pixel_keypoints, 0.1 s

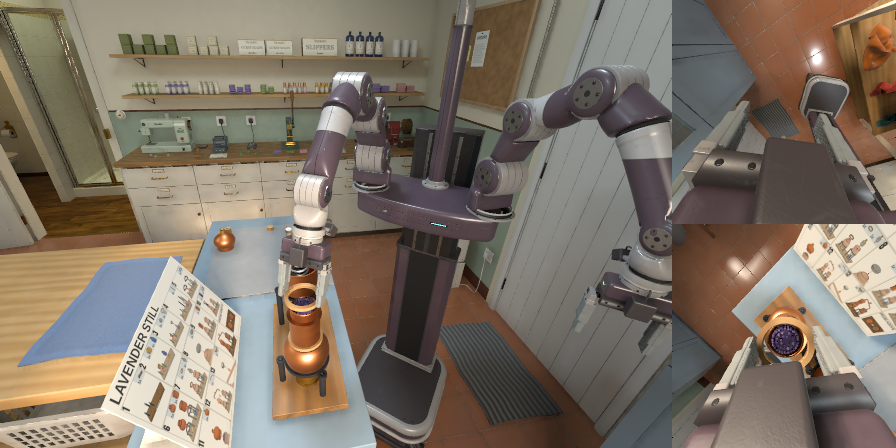R -74 151 651, -12 97 22, -93 -19 32, 78. L 539 216 593, -1 88 48, -86 -25 44, 94. Base. Camera 1585, 1 -88 -48

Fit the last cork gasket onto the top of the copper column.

R471530506484616507448600502 L802592501737645500810681500 B500500500
